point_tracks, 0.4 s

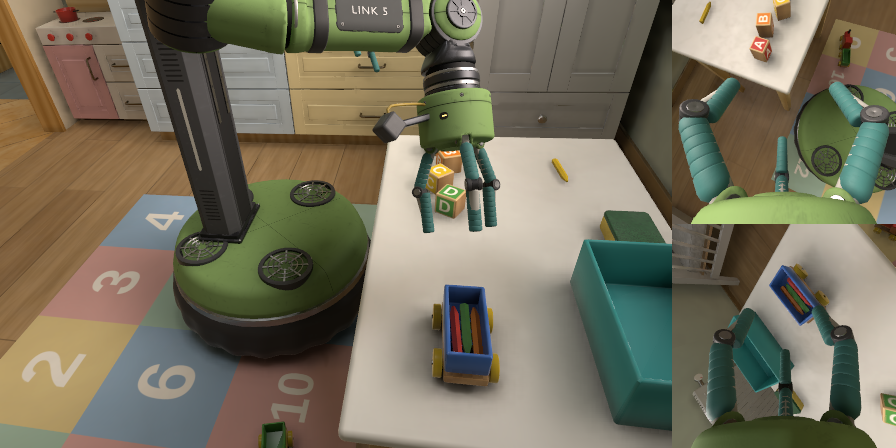R 148 -1 539, 10 100 1, -86 8 51, 73. L 97 -368 1031, 26 94 -20, -84 12 -53, 102. Camera 1016, -6 -79 -61
0: (453.6, 118.5, 0.537)
1: (505.2, 218.9, 0.515)
2: (424.9, 225.1, 0.562)
10: (363.7, 10.4, 1.054)
11: (356.3, 54.7, 0.998)
12: (399.8, 58.5, 1.063)

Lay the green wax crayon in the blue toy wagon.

0: (442.8, 97.1, 0.550)
1: (514.1, 187.5, 0.517)
2: (409.1, 206.2, 0.570)
10: (363.8, 10.3, 1.054)
11: (356.4, 54.7, 0.998)
12: (399.9, 58.5, 1.063)
